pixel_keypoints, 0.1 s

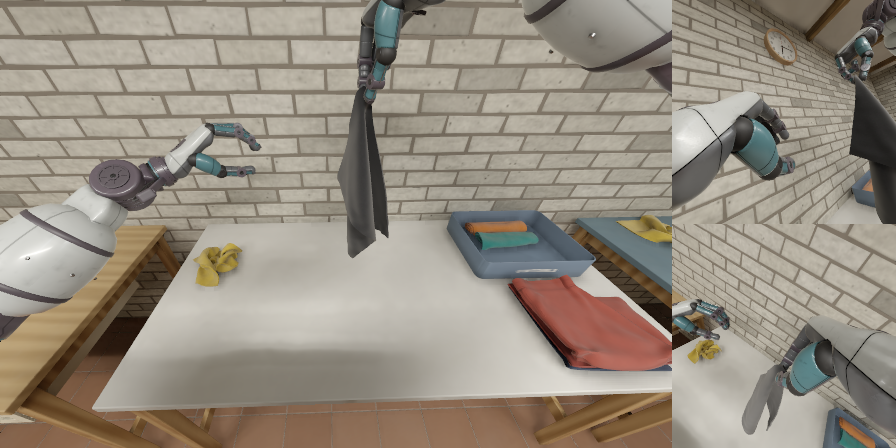R 58 -237 426, -19 77 61, -26 -64 73, 0, tips 22 48 152, 25 70 154, 9 56 81. L -209 -161 581, 80 10 59, -21 97 13, 35, tips 21 -30 153, 30 -86 155, 6 -86 155. Base. Head 0 38. Camera 1502, 0 -79 -62

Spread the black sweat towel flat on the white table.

R543162492534302494528299494t500502499i500498499m500500500 L357378500t500500500i500501500 B500500500
